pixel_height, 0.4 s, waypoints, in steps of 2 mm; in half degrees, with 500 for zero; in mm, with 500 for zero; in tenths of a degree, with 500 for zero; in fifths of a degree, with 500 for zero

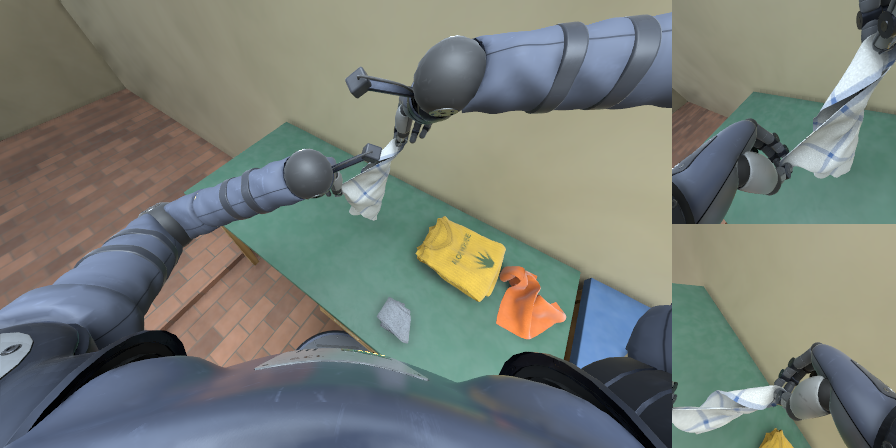R 133 304 398, 3 99 14, 18 -14 97, 0, tips 16 42 123, 21 57 125, 4 56 124, -12 52 122, -28 54 109. L 8 428 361, 29 95 7, 21 1 -98, 0, tips 15 -46 122, 21 -57 125, 4 -55 124, -13 -53 122, -28 -55 109. Base. Head 3 58. Camera 1529, 0 85 53, 100 0 0

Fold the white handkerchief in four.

R400144607500468500500t500509497i500493497m500498499r500500500l500500500 L334188552498515507500t501494498i500506498m500500500r500500500l500500500 B500500500 E499500
